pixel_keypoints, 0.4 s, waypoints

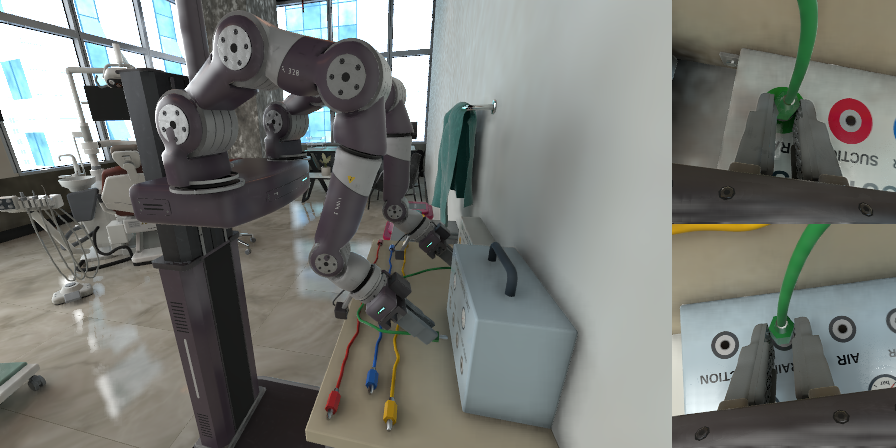R 162 191 546, 77 62 11, 13 -32 94, 19. L 323 106 789, 75 66 2, 26 -32 91, 18. Base. Camera 428, -3 -95 -33

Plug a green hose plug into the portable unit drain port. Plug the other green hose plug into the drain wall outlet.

R540598500591663517589652485 L587514500620556490622562511 B501500500
